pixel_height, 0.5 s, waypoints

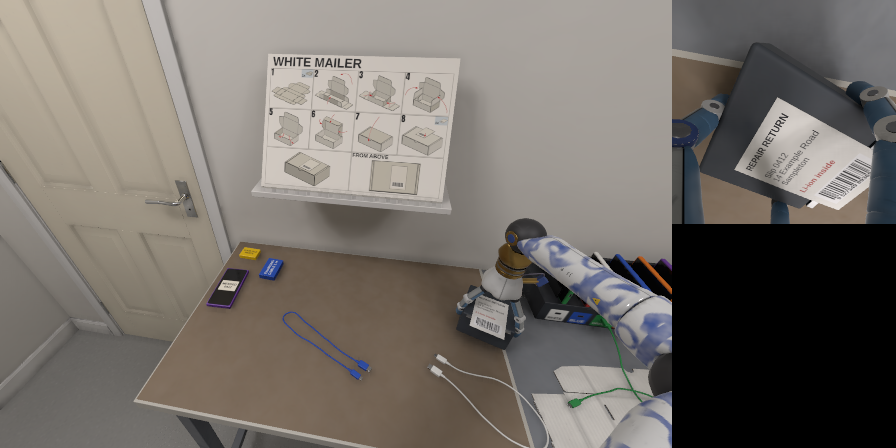R 395 648 492, -1 100 0, -49 0 -87, 120, tips 0 -60 150, 66 31 148, -65 30 148. Base. Camera 720, 0 60 80, 100 0 0

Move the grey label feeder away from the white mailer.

R477291079501500499485t500527498i450478500m550479499 B500500500
